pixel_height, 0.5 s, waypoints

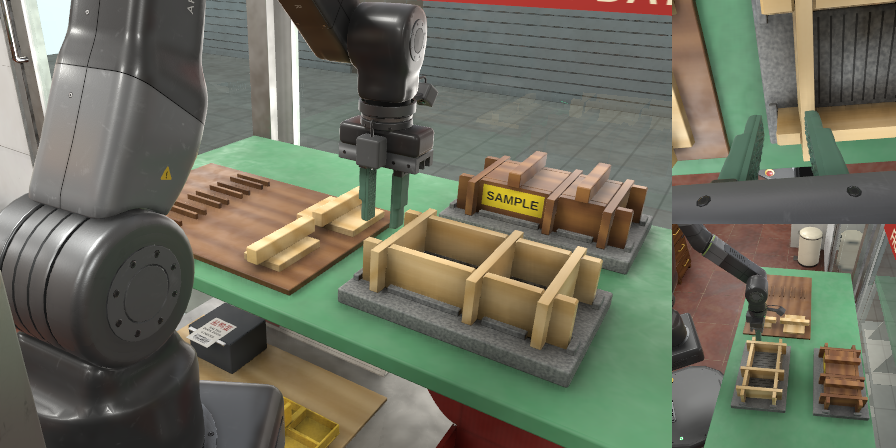R 63 322 726, 0 100 0, 82 0 -57, 32. Base. Camera 431, 0 42 91, 100 -1 0

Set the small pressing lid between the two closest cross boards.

R305191117500500500514 B500500500
